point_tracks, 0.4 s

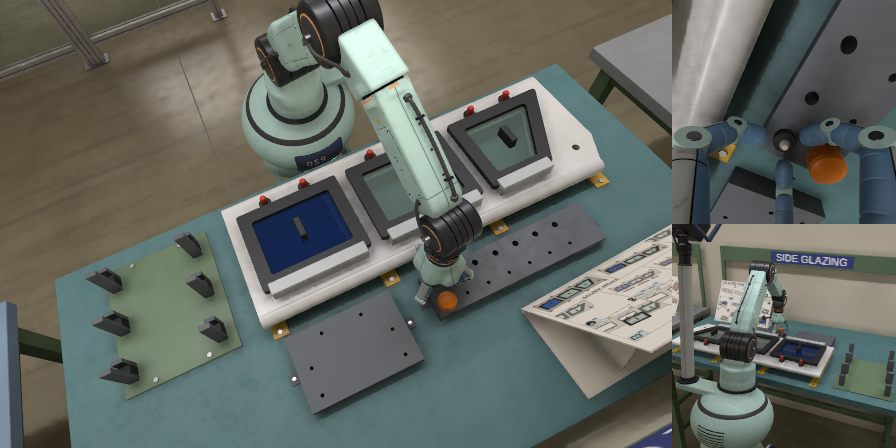R 207 120 862, 11 46 88, 41 79 -47, 35, tips 0 -26 133, 22 13 132, -22 13 132. Base. Camera 866, -11 -46 -88
0: (439.5, 257.8, 0.756)
1: (426.4, 268.9, 0.875)
2: (440.0, 291.3, 0.849)
3: (0.000, -0.026, 0.133)
4: (0.022, 0.013, 0.132)
5: (-0.022, 0.013, 0.132)
base: (0.000, 0.000, 0.000)

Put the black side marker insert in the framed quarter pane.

0: (438.8, 259.5, 0.765)
1: (425.9, 270.2, 0.883)
2: (439.5, 292.6, 0.857)
3: (0.000, -0.026, 0.132)
4: (0.022, 0.013, 0.133)
5: (-0.022, 0.013, 0.133)
